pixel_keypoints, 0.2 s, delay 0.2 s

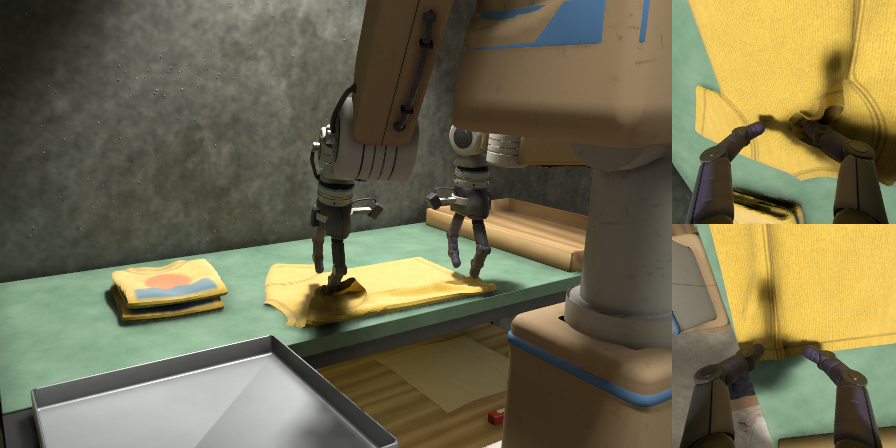R 237 75 1113, -2 97 24, -33 -24 92, 44, tips 0 -31 146, 0 30 147. L -18 90 1061, -11 88 45, 35 46 -81, 44, tips 0 31 146, 0 -30 146. Base. Camera 1175, 1 -97 -24

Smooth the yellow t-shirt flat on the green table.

R633458496637561503616543501t500499500i500501500 L496483506494586513483552515i500500500
